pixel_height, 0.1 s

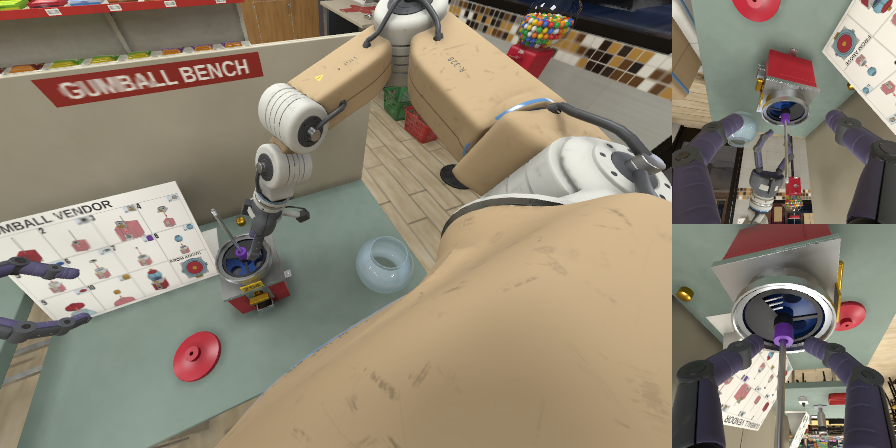R -189 434 271, -46 88 -5, 13 1 -99, 36, tips 0 -27 146, 0 26 147. L -394 332 115, 37 87 33, -68 1 74, 76, tips 0 47 146, 0 -46 147. Base. Head -44 53. Camera 666, 0 80 60, 100 0 0

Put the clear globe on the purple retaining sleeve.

R263240233500496500537t500476500i500524500 L069294334500500500501t500500500i500500500
